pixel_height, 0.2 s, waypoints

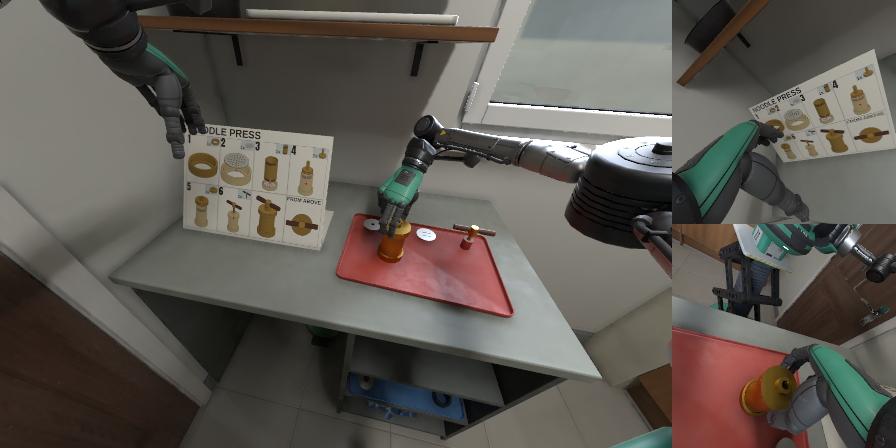R 161 345 430, 0 100 0, -66 0 -75, 60, tips 14 10 124, 24 85 125, 6 84 125, -10 43 56, -22 42 51. L -244 133 385, 0 100 0, 21 0 -98, 96, tips 15 12 123, 21 -106 124, 4 -106 125, -13 -107 122, -28 -104 102. Base. Camera 450, 2 63 78, 100 -4 0

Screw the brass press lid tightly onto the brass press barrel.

R395225102500553501485t506542489i498481498m500482496r500500500l501500500 L188137317500500500500 B500500500
